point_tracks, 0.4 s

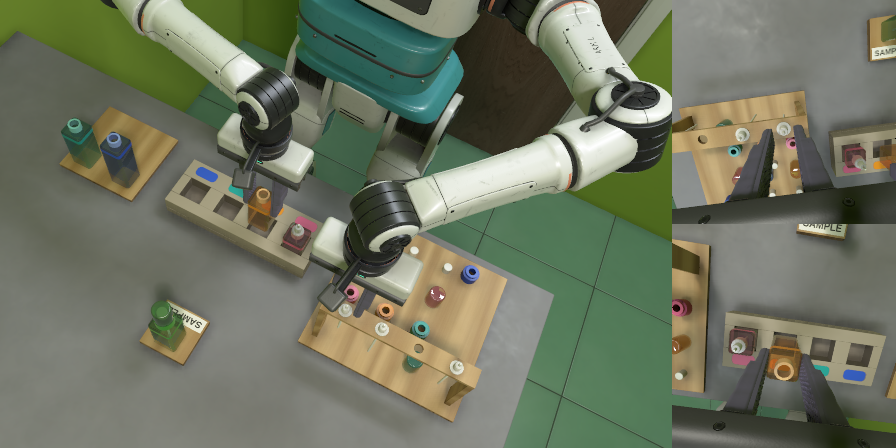R -117 -37 1005, -13 46 88, -89 -44 10, 38. L 18 109 889, -13 45 88, -89 -44 10, 26. Base. Camera 1008, 13 -46 -88
0: (264.0, 159.2, 0.899)
1: (278.0, 208.0, 1.002)
2: (246.2, 192.2, 1.008)
10: (361.7, 267.1, 0.783)
11: (333.3, 293.0, 0.891)
12: (362.2, 307.6, 0.887)
base: (0.000, 0.000, 0.000)

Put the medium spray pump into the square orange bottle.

0: (263.9, 161.3, 0.905)
1: (276.4, 209.1, 1.008)
2: (247.6, 194.8, 1.013)
